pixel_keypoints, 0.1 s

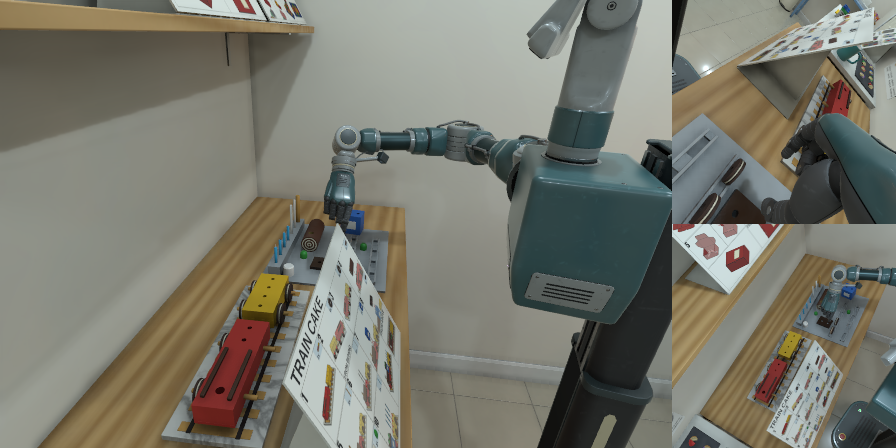R 17 3 1068, -11 88 45, -2 46 -89, 31, tips 15 15 125, 15 79 126, 7 43 74, -10 40 66, -22 39 59. Base. Camera 615, 3 -90 -43

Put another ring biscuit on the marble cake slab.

R513434518510489519508503513t500500500i500500500m500500500r500500500l500500500 B500500500
